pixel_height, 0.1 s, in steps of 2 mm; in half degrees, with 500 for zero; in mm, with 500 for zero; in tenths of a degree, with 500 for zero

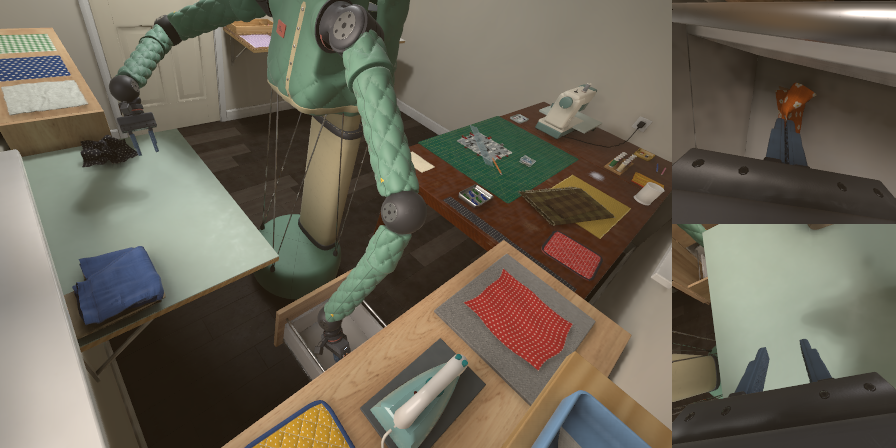R -551 739 1034, 37 80 -47, -84 7 -54, 44. L 216 1215 530, 31 87 -39, -54 50 68, 2. Base. Camera 1663, 11 69 72, 99 -16 0

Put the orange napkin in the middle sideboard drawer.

R147149462500500500500 L336362219500500500498 B500500500
